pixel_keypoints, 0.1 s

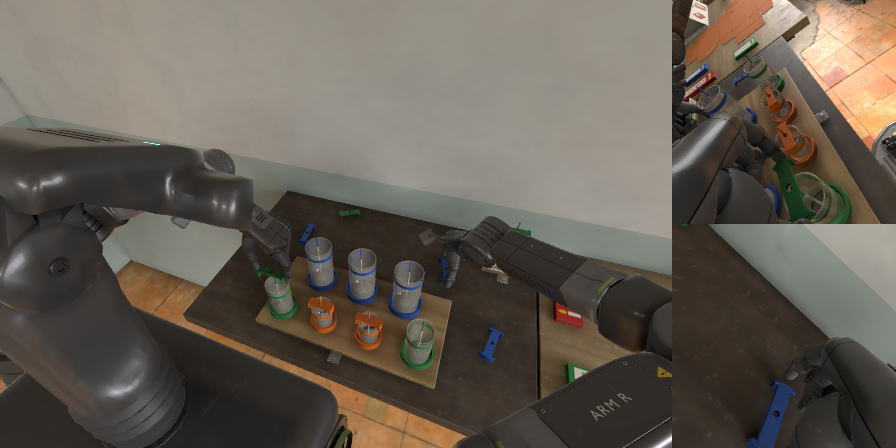R 265 101 799, -3 73 68, 16 -67 72, 54, tips 15 -1 124, 15 94 125, 6 44 74, -10 40 66, -22 40 59. L -128 93 666, 2 78 62, -92 -23 32, 37, tips 15 -11 124, 15 -82 125, 6 -44 65, -10 -42 58, -22 -41 52. Base. Camera 652, -6 -73 -68

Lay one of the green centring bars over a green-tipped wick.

R623510504610583501608544507t500500500i500500500m500500499r500500500l500500500 L428506515428570509446579517t501493499i500506500m500501500r500500500l500500501 B500500500
